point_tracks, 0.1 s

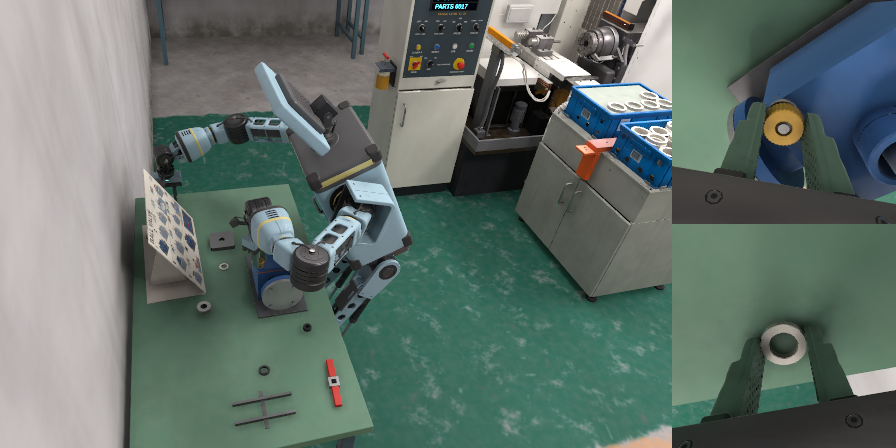R -691 -107 2183, -8 77 64, -96 12 -26, 33. L -247 118 1697, -8 77 63, 51 -51 69, 29. Base. Camera 1357, 8 -77 -63
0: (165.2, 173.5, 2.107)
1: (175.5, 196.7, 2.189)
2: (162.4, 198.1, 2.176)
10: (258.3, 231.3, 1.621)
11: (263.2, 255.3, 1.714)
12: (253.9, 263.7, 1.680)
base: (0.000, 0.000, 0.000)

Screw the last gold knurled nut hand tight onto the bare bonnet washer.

0: (165.2, 173.5, 2.106)
1: (171.5, 197.2, 2.185)
2: (166.4, 197.7, 2.180)
10: (258.5, 231.5, 1.622)
11: (266.1, 254.9, 1.718)
12: (251.6, 264.5, 1.678)
